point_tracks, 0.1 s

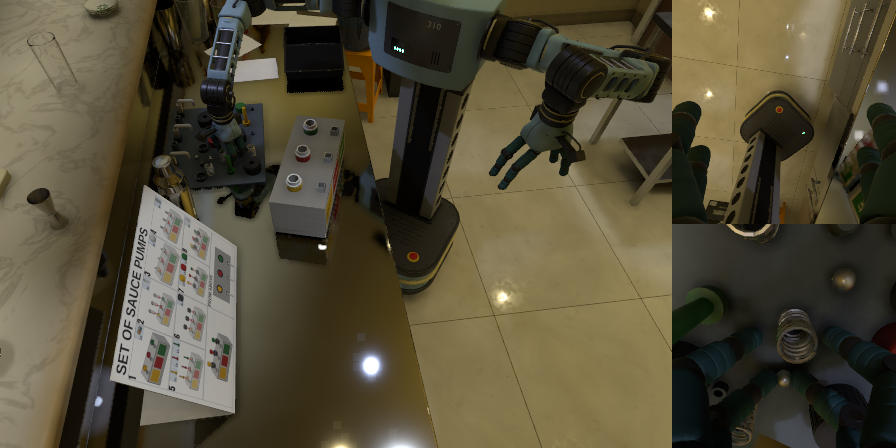R -312 -212 1387, 0 60 80, -68 -58 44, 41, tips 18 -22 131, 19 35 131, -19 12 131, -19 -13 131. L 382 -106 910, 0 60 80, -96 22 -16, 112, tips 19 66 131, 19 -66 131, -19 -66 131, -19 66 131. Base. Camera 1000, 0 -60 -80
0: (223.2, 121.4, 1.291)
1: (237.1, 157.7, 1.373)
2: (225.3, 147.4, 1.400)
3: (0.018, -0.022, 0.131)
4: (0.019, 0.035, 0.131)
5: (-0.019, 0.012, 0.131)
6: (-0.019, -0.013, 0.131)
10: (551.3, 122.3, 0.814)
11: (498.4, 176.1, 0.900)
12: (558.3, 162.8, 0.921)
13: (0.019, 0.066, 0.131)
14: (0.019, -0.066, 0.131)
15: (-0.019, -0.066, 0.131)
16: (-0.019, 0.066, 0.131)
base: (0.000, 0.000, 0.000)

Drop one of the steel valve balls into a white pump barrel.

0: (223.1, 121.0, 1.290)
1: (237.0, 157.4, 1.372)
2: (225.1, 146.9, 1.399)
5: (-0.019, 0.005, 0.127)
6: (-0.019, -0.002, 0.126)
10: (551.3, 122.2, 0.814)
11: (498.4, 176.0, 0.900)
12: (558.3, 162.8, 0.921)
